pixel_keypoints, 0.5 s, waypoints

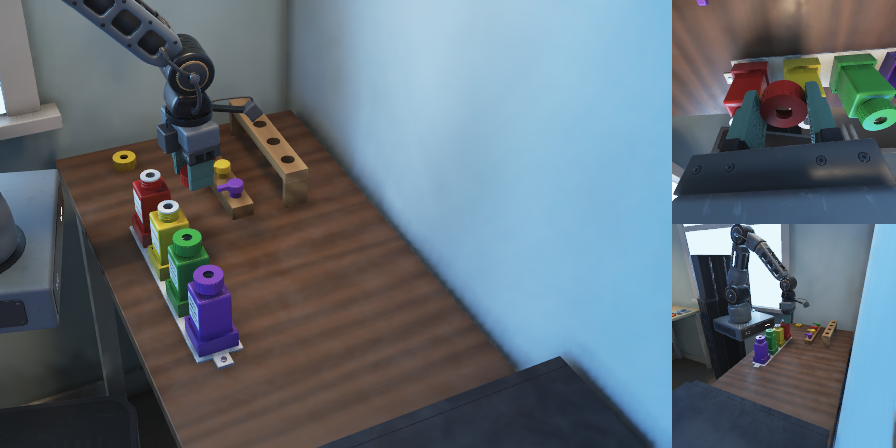R -223 -81 1399, -3 79 62, 54 53 -65, 41. Base. Camera 1728, 5 -79 -62

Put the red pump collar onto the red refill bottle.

R309285503300379494331391512 B499500500
